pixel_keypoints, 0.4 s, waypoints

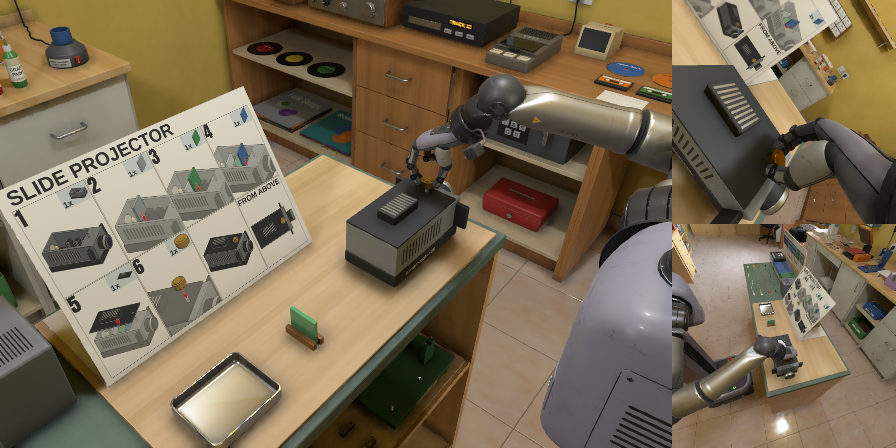R 162 -78 1001, 1 79 62, -85 -32 42, 19, tips 12 24 104, 20 54 105, 6 57 106, -8 37 47. Base. Camera 1483, 0 -79 -62

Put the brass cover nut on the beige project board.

R589328466588427471576420465t500512496i499496499m499492497r500500500 B500500500
